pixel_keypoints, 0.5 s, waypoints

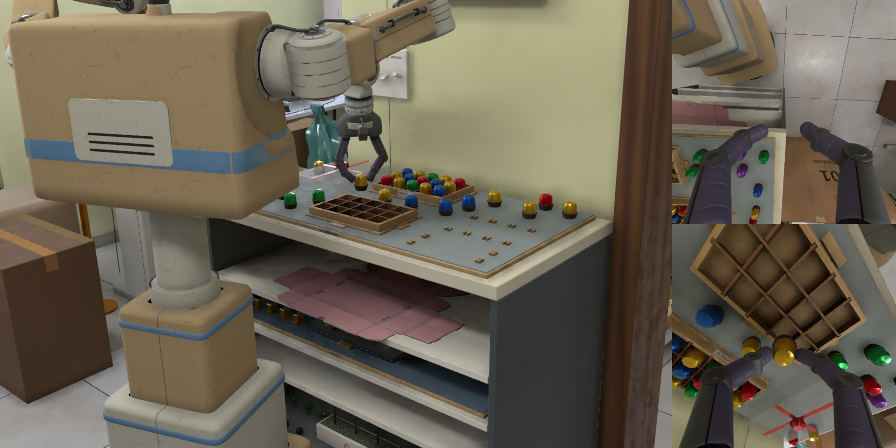R 54 -104 1724, 4 89 46, -100 5 -1, 22, tips 0 -20 146, 0 20 146. L -393 -198 1758, 4 95 32, -78 -17 60, 35, tips 0 26 147, 0 -25 146. Base. Camera 550, -4 -95 -32

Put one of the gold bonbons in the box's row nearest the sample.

R522371506531448506517448506t500505499i500493498 L316283500315363499329366501t500500500i500500501 B500500500
